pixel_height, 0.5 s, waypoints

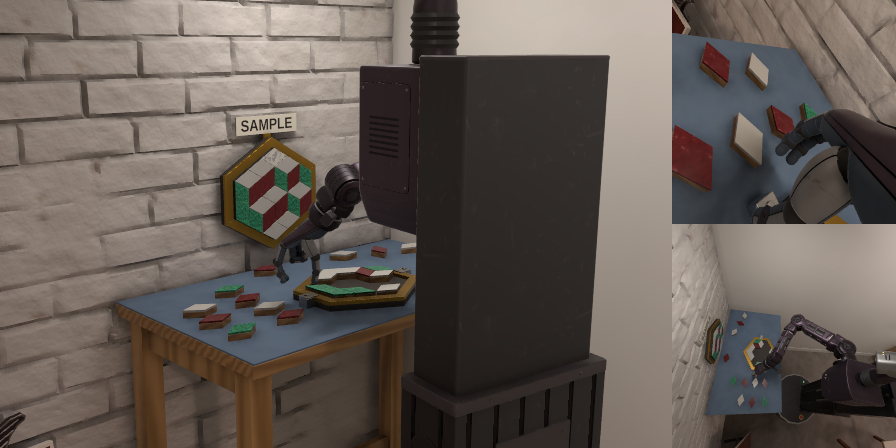R -71 429 1498, 4 100 -1, -94 4 34, 48, tips 12 9 105, 20 69 105, 5 70 105, -8 34 55, -18 33 50. Base. Camera 494, 0 21 98, 100 0 0

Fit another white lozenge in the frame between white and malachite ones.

R268293037501502504499t500500500i500500500m500500500l501500500 B500500500
